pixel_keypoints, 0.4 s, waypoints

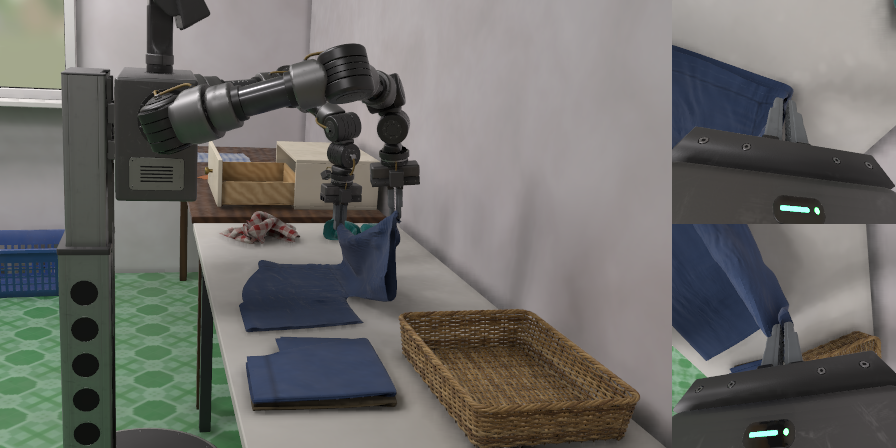R 140 -26 1824, 4 94 33, 100 -6 3, 4. L 9 4 2226, -6 97 25, 94 -3 34, 6. Base. Camera 666, 6 -97 -24

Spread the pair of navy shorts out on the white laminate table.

R558409500555483500562482500 L505440500508500501497501499 B500500500
